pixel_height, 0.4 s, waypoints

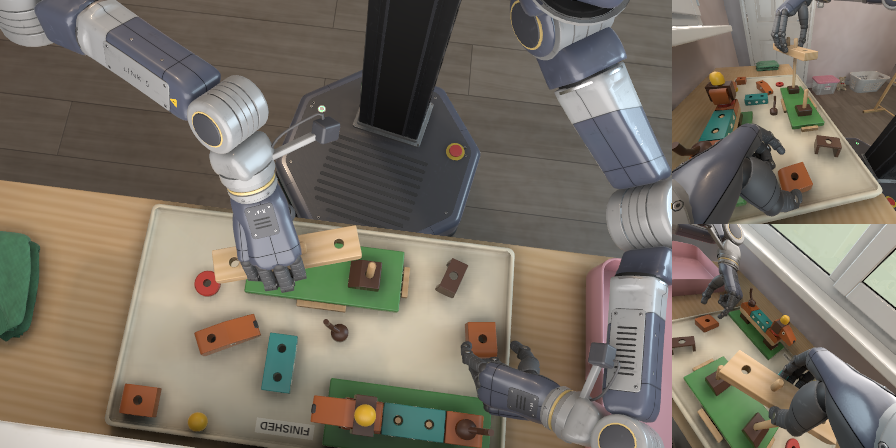R -56 844 215, 10 99 2, 21 0 -98, 38, tips 15 21 124, 20 74 125, 4 74 125, -13 74 122, -28 70 109. L 236 964 99, 0 82 58, 100 0 0, 36, tips 15 -11 124, 15 -82 125, 7 -43 74, -10 -40 66, -21 -39 60. Base. Camera 1053, 0 96 29, 100 0 0

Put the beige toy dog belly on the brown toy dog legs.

R329246201499539500486t501527492i500483496m500492498r500496499l500500500 L491347089500500500501t500500500i500500500m500500500r500500499l500500500 B500500500
